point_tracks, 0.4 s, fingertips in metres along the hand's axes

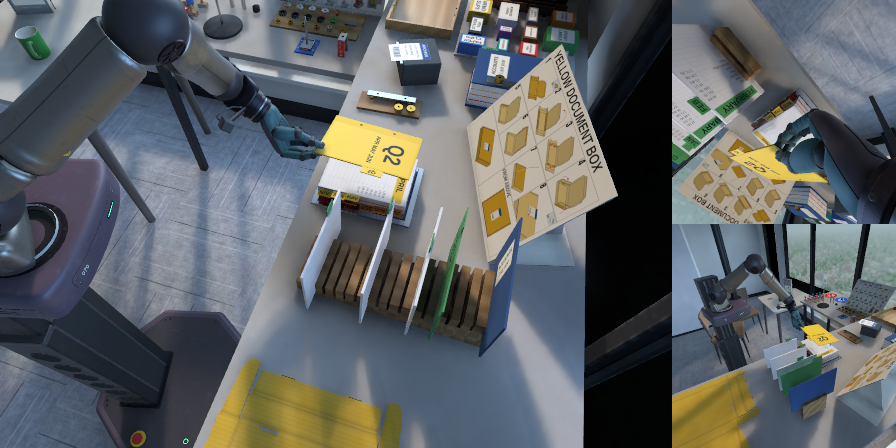R -38 -167 955, 98 20 -6, -8 64 77, 0, tips 15 42 124, 23 54 125, 6 54 125, -9 41 58, -20 38 54. Base. Camera 882, -2 -54 -84
0: (264.1, 136.1, 0.962)
1: (317.8, 142.7, 0.947)
2: (317.3, 149.8, 0.963)
3 thumb: (0.015, 0.042, 0.124)
4 index: (0.023, 0.054, 0.125)
5 middle: (0.006, 0.054, 0.125)
6 ring: (-0.009, 0.041, 0.058)
7 little: (-0.020, 0.038, 0.054)
base: (0.000, 0.000, 0.000)

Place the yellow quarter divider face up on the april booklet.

0: (267.1, 148.1, 0.986)
1: (319.8, 153.5, 0.973)
2: (319.3, 160.2, 0.988)
3 thumb: (0.020, 0.079, 0.102)
4 index: (0.019, 0.036, 0.116)
5 middle: (0.004, 0.035, 0.114)
6 ring: (-0.010, 0.041, 0.057)
7 little: (-0.019, 0.038, 0.054)
